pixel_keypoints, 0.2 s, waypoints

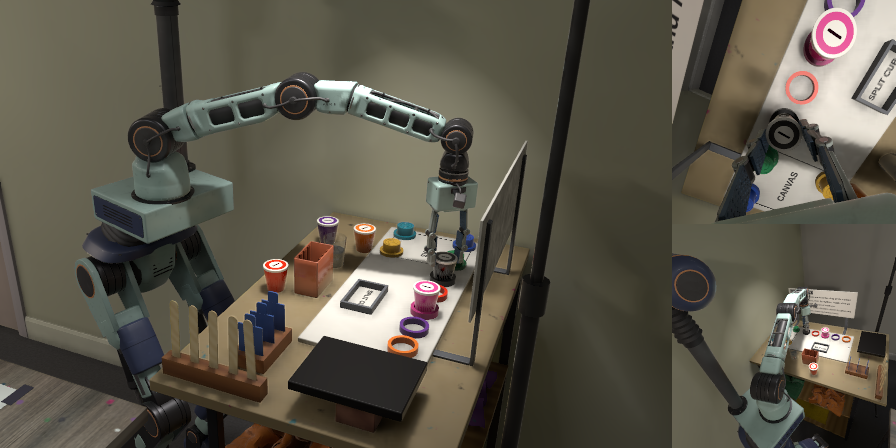R 250 70 1547, -2 91 41, -95 10 -28, 54. Base. Camera 775, 2 -91 -41

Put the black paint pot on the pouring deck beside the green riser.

R612473500626541502588548498 B500500500
